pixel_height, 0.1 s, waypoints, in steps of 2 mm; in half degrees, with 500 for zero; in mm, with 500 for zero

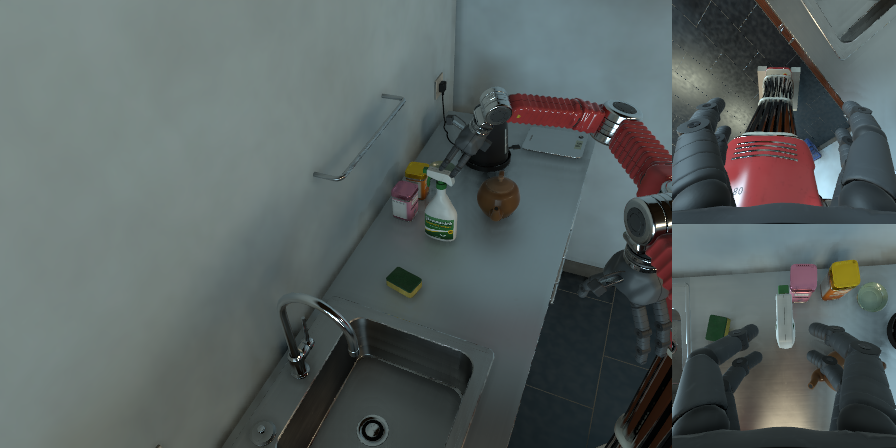R 232 897 1216, -41 88 23, 50 1 87, 56, tips 18 -36 147, 18 36 147, -18 36 146, -18 -36 146. L 402 765 537, 0 100 0, -29 0 96, 126, tips 18 74 147, 18 -74 147, -18 -74 147, -18 74 147. Camera 2111, -8 67 74, 99 12 0

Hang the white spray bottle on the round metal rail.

R451163607501501501501i500500500m500499500r500500500 L619318673
